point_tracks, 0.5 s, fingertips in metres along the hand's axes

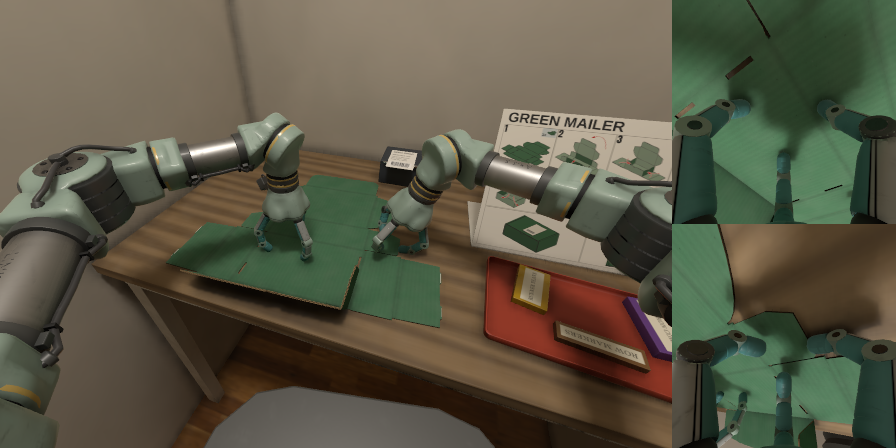R 114 45 644, -33 67 66, 21 73 -65, 45, tips 0 -29 133, 30 18 134, -25 14 133. L -101 43 640, 0 78 62, 33 -59 74, 82, tips 0 49 147, 43 -24 147, -42 -25 146. Base. Head 8 38. Camera 1251, 0 -78 -62
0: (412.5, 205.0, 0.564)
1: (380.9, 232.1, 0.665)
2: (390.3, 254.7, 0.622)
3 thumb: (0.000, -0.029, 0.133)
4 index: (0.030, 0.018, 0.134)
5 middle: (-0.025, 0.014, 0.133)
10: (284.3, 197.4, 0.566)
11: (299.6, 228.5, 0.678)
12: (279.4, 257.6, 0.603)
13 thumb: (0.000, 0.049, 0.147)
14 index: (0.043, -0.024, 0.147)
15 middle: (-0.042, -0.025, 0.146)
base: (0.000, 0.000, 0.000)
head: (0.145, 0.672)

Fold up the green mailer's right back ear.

0: (411.7, 189.9, 0.545)
1: (376.4, 220.3, 0.639)
2: (383.1, 237.8, 0.609)
4 index: (0.018, 0.010, 0.130)
5 middle: (-0.025, 0.015, 0.133)
10: (283.9, 204.6, 0.574)
11: (298.8, 234.3, 0.686)
12: (279.9, 262.9, 0.613)
14 index: (0.038, -0.030, 0.148)
15 middle: (-0.038, -0.023, 0.147)
head: (0.147, 0.672)
